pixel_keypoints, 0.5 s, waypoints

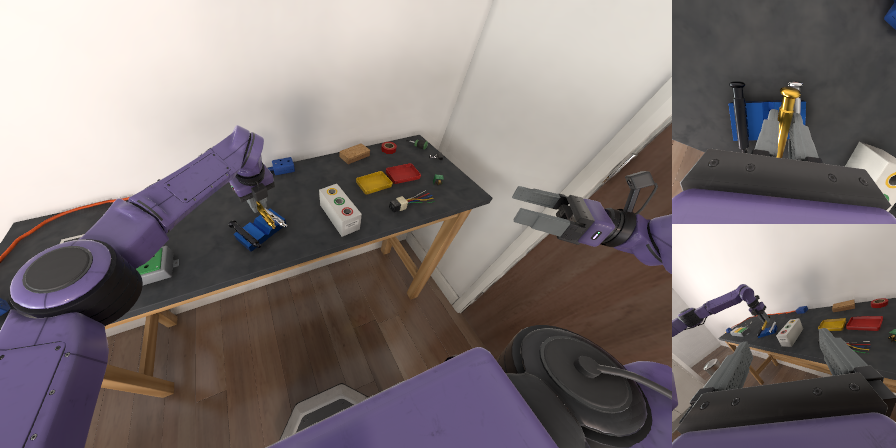R 379 -40 488, -87 -33 37, 49 -51 71, 94. L -223 -56 687, -13 50 86, 78 -48 40, 19. Camera 576, 0 -65 -76

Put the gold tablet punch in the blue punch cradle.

R759498498 L402432524417476503411482511
